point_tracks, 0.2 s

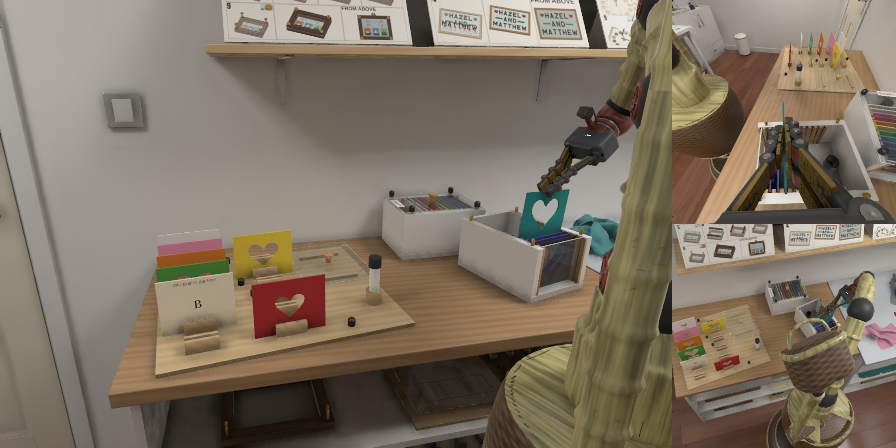R 481 -80 1003, -71 69 -13, -45 -30 84, 2. Base. Camera 487, 0 -95 -32
0: (581.9, 151.9, 1.018)
1: (552.0, 188.8, 0.994)
2: (543.8, 186.5, 1.013)
base: (0.000, 0.000, 0.000)

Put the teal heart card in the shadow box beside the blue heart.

0: (581.1, 153.7, 1.019)
1: (551.1, 190.9, 0.996)
2: (543.6, 188.8, 1.013)
